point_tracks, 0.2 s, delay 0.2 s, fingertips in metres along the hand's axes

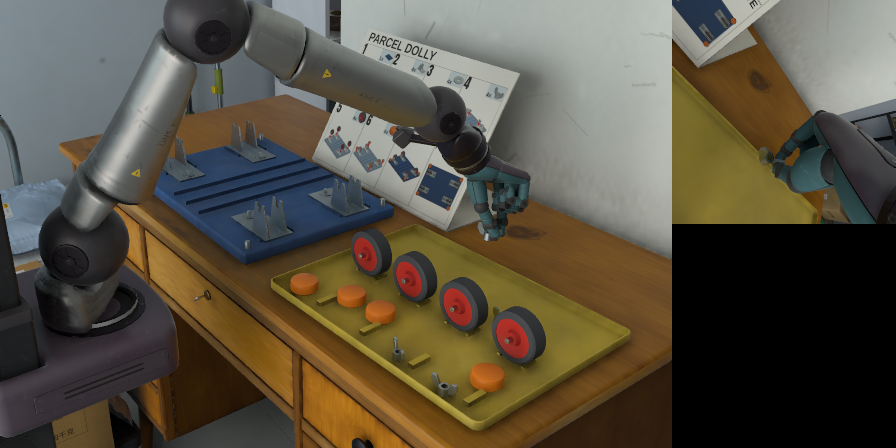R 249 9 1265, 18 95 26, 72 -31 62, 0, tips 15 40 124, 17 54 125, 7 45 62, -10 42 56, -22 42 51. Base. Camera 661, 0 -90 -44
0: (486.9, 153.3, 1.233)
1: (493.1, 231.1, 1.258)
2: (500.9, 227.0, 1.271)
3 thumb: (0.015, 0.040, 0.124)
4 index: (0.017, 0.054, 0.125)
5 middle: (0.007, 0.045, 0.062)
6 ring: (-0.010, 0.042, 0.056)
7 little: (-0.022, 0.042, 0.051)
base: (0.000, 0.000, 0.000)

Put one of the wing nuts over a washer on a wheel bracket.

0: (430.7, 116.2, 1.291)
1: (442.0, 189.8, 1.322)
2: (446.7, 185.3, 1.338)
3 thumb: (0.016, 0.048, 0.121)
4 index: (0.018, 0.046, 0.122)
5 middle: (0.007, 0.044, 0.063)
6 ring: (-0.011, 0.042, 0.057)
7 little: (-0.021, 0.041, 0.051)
